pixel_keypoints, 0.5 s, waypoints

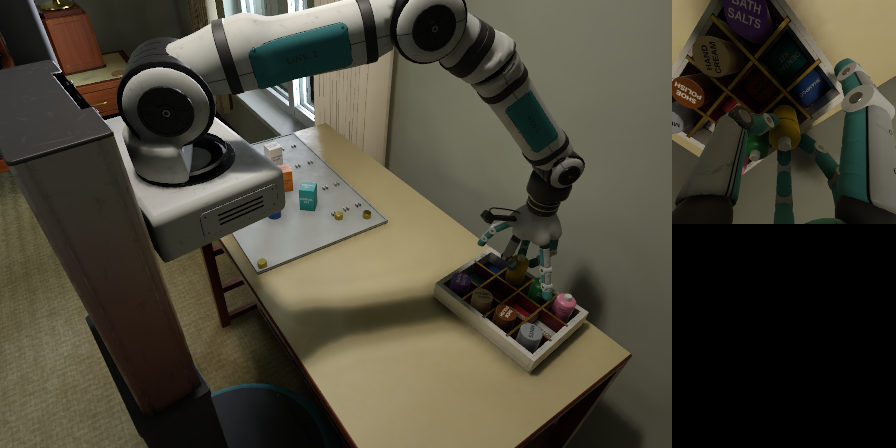R 408 82 994, -1 77 64, 87 -32 39, 32, tips 0 -24 146, 89 -29 145, 14 20 146, -14 19 146, -100 -32 140. Base. Camera 799, 0 -77 -64

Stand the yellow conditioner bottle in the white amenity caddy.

R695502514674567516685559510t500516492i501500500m492488494r507489494l500500500
